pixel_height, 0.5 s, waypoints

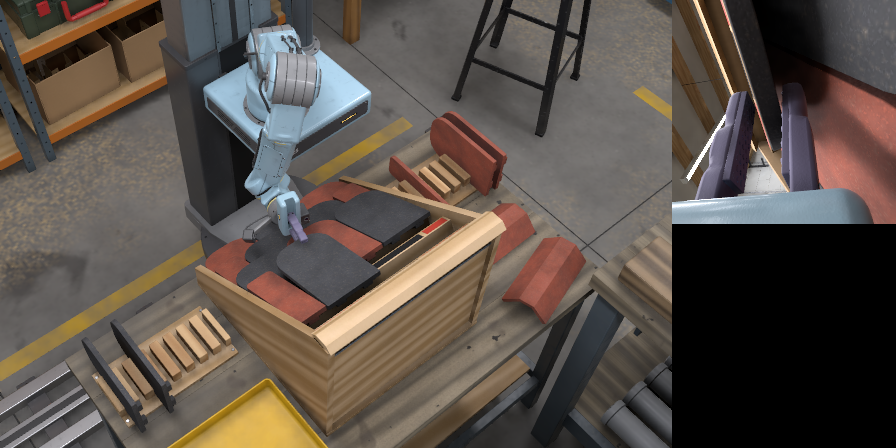R -43 1516 1055, 43 -5 -90, 2 100 -4, 20. Base. Camera 1723, 1 81 59, 100 -2 0

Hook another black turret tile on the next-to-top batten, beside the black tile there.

R286244195518504493500
